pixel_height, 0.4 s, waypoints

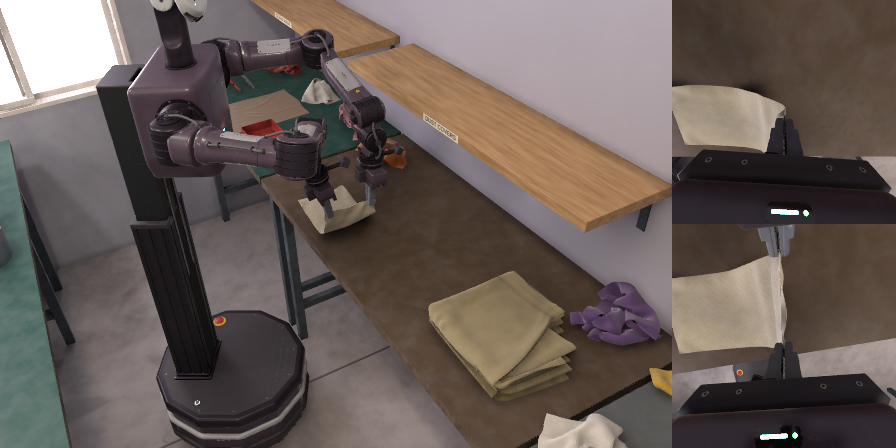R -91 1064 1495, 18 98 7, 37 0 -93, 2. L 31 1058 1538, -5 100 -2, 37 0 -93, 2. Base. Camera 1176, -4 59 80, 100 7 0

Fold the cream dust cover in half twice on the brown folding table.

R328212112500500500503 L370199118500500500503 B499501501
